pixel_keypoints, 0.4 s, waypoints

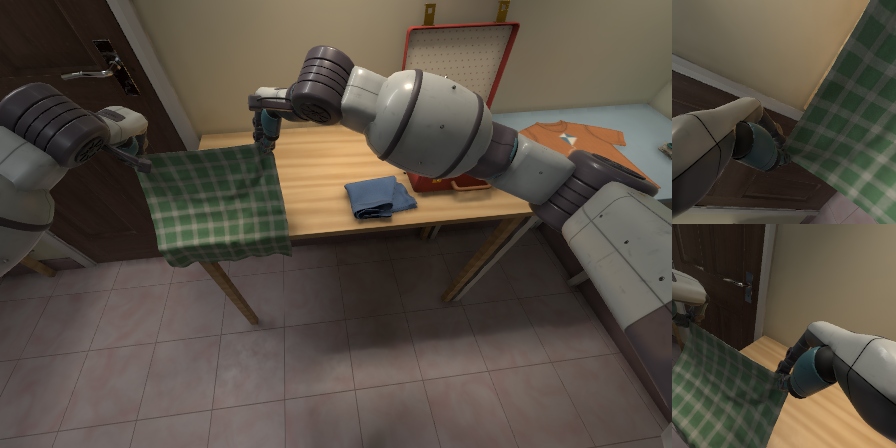R -161 -182 619, -37 53 76, -37 -84 40, 0, tips 20 51 153, 31 64 155, 4 57 153. L -451 -145 611, -46 37 81, -6 89 -45, 0, tips 20 -53 153, 32 -65 156, 6 -58 152. Base. Head -6 54. Camera 598, 0 -59 -81

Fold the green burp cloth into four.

R441315545431386539429376538t506535484i496473487m503492495 L296353546302409539306399539t506465483i496527487m501507497
